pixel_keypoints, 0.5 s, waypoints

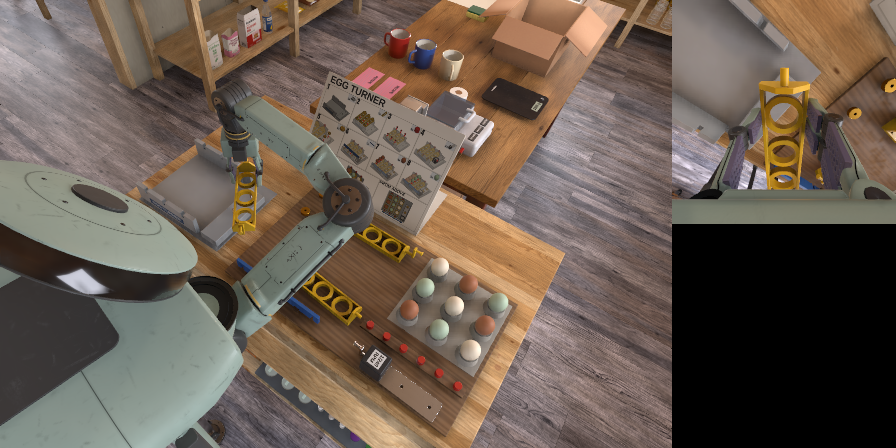R -237 -125 1157, -4 61 79, 100 -4 9, 53. Base. Camera 985, 4 -60 -80

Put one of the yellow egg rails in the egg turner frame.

R359334554359380559378392540 B500500500
